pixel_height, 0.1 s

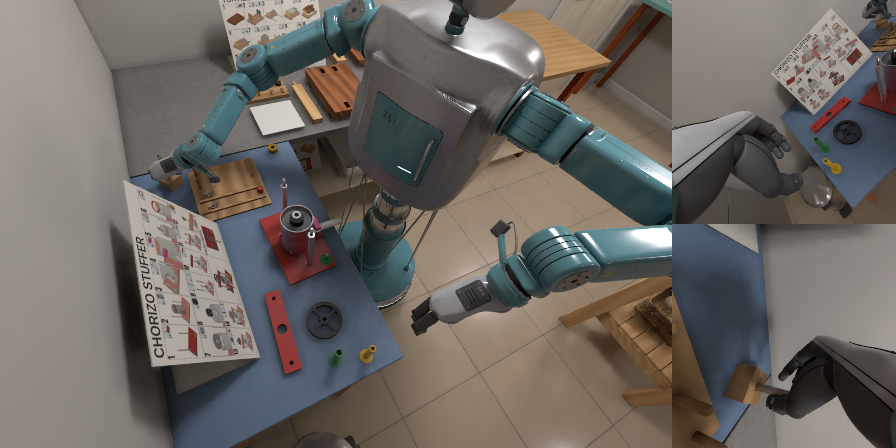R -447 763 666, -40 71 59, -83 0 -56, 14, tips 15 26 125, 15 67 125, 6 43 74. L 228 539 170, 0 100 0, 94 0 34, 35, tips 15 -22 124, 21 -72 125, 4 -72 125. Base. Camera 840, 8 83 55, 99 -10 0

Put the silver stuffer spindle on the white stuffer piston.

R165170067500500500499t501501499i500500500m500500499 L432316301500500500499t500500500m500501500 B500500500
